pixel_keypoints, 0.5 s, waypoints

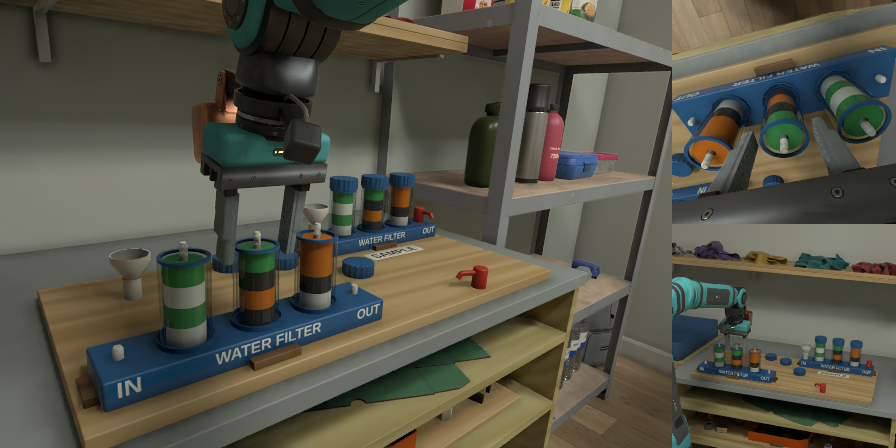R -81 22 453, -17 90 39, -79 11 -61, 59. Camera 267, 5 -97 -25

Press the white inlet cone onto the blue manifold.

R359318602393479569322488591
